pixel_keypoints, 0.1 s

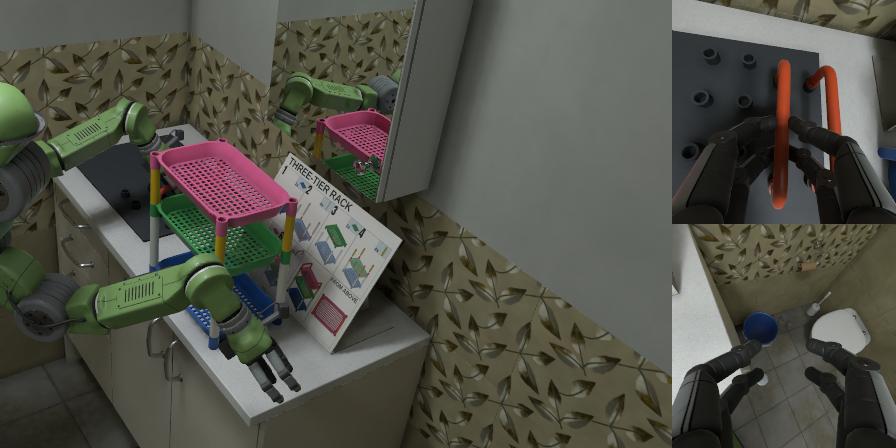R -98 290 1382, 49 77 41, 26 32 -91, 49, tips 19 -32 146, 18 33 147, -18 32 147, -18 -33 147. L -413 -99 2006, 36 64 68, 64 37 -68, 7, tips 18 10 145, 18 -14 145, -18 -5 145, -18 4 145. Base. Camera 1142, 14 -83 -54

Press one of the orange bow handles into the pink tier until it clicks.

R411664500442718502450748498t500500500i500500500m500500500r500500500 L322394499347443500344440497t500461470i500553450m500548449r500450446
